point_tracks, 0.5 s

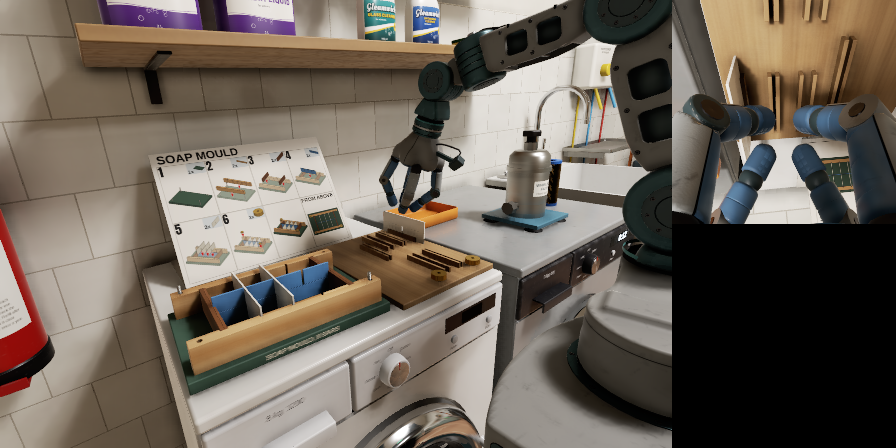R 155 -49 801, -19 86 48, -96 -27 10, 27, tips 0 -23 157, 23 0 157, 0 23 157, -23 0 157. Base. Camera 327, -7 -95 -30
0: (419.0, 151.0, 0.743)
1: (413.2, 204.0, 0.799)
2: (393.1, 198.6, 0.803)
3: (0.000, -0.023, 0.157)
4: (0.023, 0.000, 0.157)
5: (0.000, 0.023, 0.157)
6: (-0.023, 0.000, 0.157)
base: (0.000, 0.000, 0.000)

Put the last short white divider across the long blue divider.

0: (426.9, 160.1, 0.781)
1: (422.5, 209.3, 0.840)
2: (403.1, 204.7, 0.845)
